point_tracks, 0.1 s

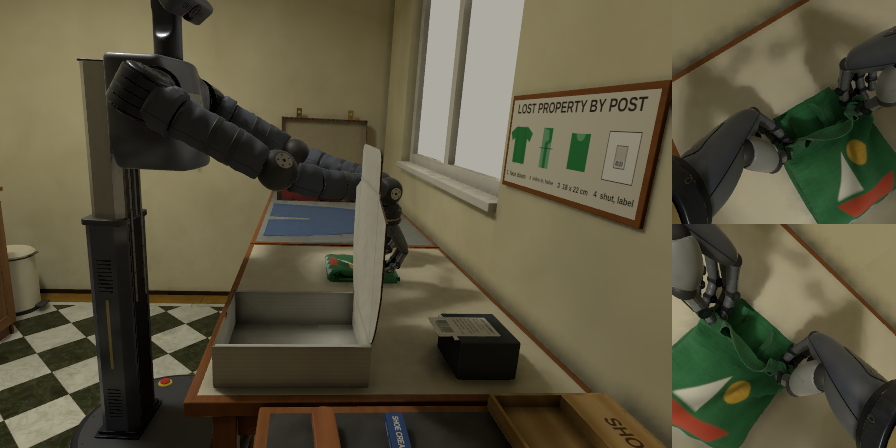R 123 116 1234, -52 82 23, 84 46 28, 0, tips 17 43 123, 21 59 126, 4 57 124, -13 52 122, -27 55 109. L 122 85 1370, -56 82 -12, -82 -57 -2, 0, tips 17 -42 123, 21 -58 126, 4 -58 125, -12 -52 122, -28 -54 109. Base. Camera 442, 5 -97 -23
0: (402.1, 229.5, 1.207)
1: (375.6, 262.6, 1.231)
2: (381.3, 265.7, 1.237)
3: (0.017, 0.043, 0.123)
4: (0.021, 0.059, 0.126)
5: (0.004, 0.057, 0.124)
6: (-0.013, 0.052, 0.122)
7: (-0.027, 0.055, 0.109)
10: (394.7, 218.7, 1.384)
11: (371.2, 248.1, 1.370)
12: (376.5, 251.7, 1.370)
13: (0.017, -0.042, 0.123)
14: (0.021, -0.058, 0.126)
15: (0.004, -0.058, 0.125)
16: (-0.012, -0.052, 0.122)
17: (-0.028, -0.054, 0.109)
base: (0.000, 0.000, 0.000)

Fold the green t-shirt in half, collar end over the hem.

0: (403.6, 230.9, 1.208)
1: (376.6, 263.7, 1.232)
2: (382.3, 266.9, 1.237)
3: (0.017, 0.052, 0.119)
4: (0.021, 0.050, 0.123)
5: (0.004, 0.055, 0.124)
7: (-0.027, 0.056, 0.109)
10: (395.3, 219.9, 1.386)
11: (371.7, 249.0, 1.371)
12: (376.8, 252.7, 1.371)
13: (0.017, -0.052, 0.119)
14: (0.020, -0.049, 0.123)
15: (0.005, -0.054, 0.124)
